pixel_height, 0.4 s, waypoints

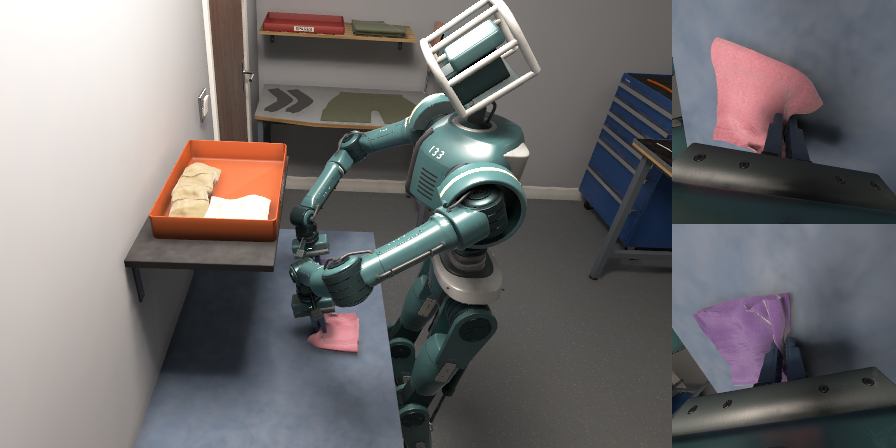R -3 1011 1226, 25 97 0, -97 25 -1, 8. L 15 1009 970, 25 97 0, -97 25 -1, 6. Base. Camera 1028, 3 56 83, 100 -6 0

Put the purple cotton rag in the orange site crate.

R318265035500500506494 L320323036499500506499 B500500500
